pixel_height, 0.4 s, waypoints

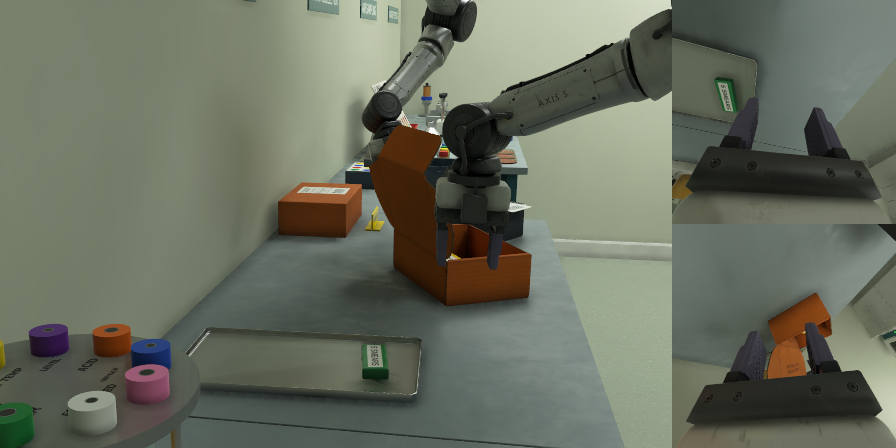R 139 301 1643, 23 81 -54, 97 -25 2, 50. L 180 293 1050, -4 100 0, 100 4 -8, 58. Base. Camera 432, 0 23 97, 100 0 0

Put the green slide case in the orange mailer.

R401183132 L373290102500495495500 B500500500
